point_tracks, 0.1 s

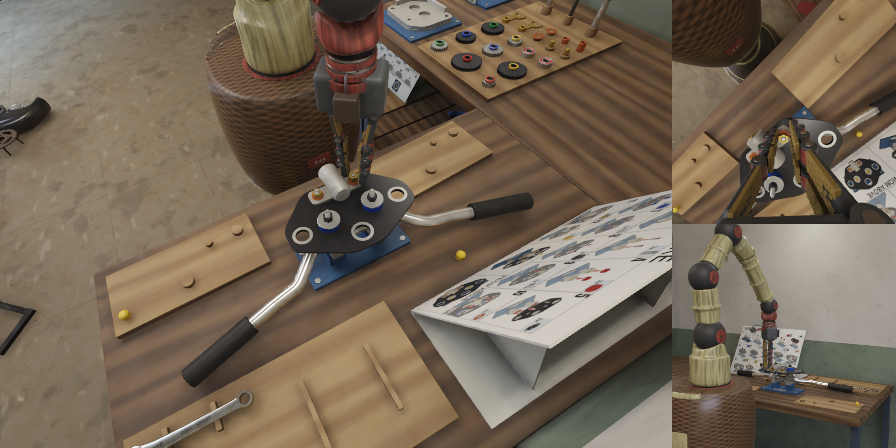R 31 -97 591, 6 57 82, 98 14 -17, 18. Camera 1422, -7 -57 -82
0: (351.6, 104.6, 0.493)
1: (342.4, 164.0, 0.594)
2: (364.7, 166.5, 0.588)

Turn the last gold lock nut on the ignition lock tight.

0: (351.7, 104.3, 0.492)
1: (345.3, 164.0, 0.593)
2: (361.8, 165.9, 0.588)
